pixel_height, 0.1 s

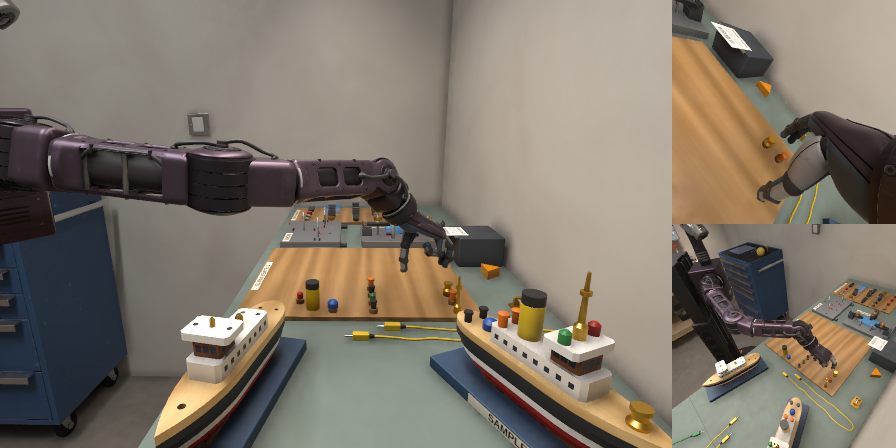R 166 271 714, 5 100 3, 97 -5 22, 67, tips 13 -1 105, 20 79 105, 5 79 105, -8 34 55, -18 33 50. Base. Camera 357, 0 26 97, 100 1 0

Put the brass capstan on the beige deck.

R423263085500500500499t500500500i500500500m500501500r500500499l500500500 B532472498
